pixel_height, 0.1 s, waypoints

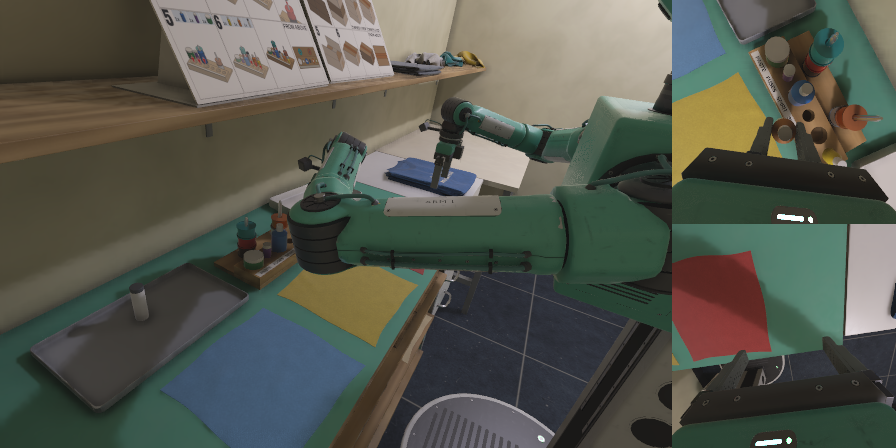R 370 384 1068, 0 100 0, 50 0 87, 110. L -27 439 788, -39 91 -16, -37 1 93, 32. Base. Camera 546, 5 48 88, 99 -10 0

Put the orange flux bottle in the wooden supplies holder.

R439178162500500500500 L303215103500489500496 B500500500
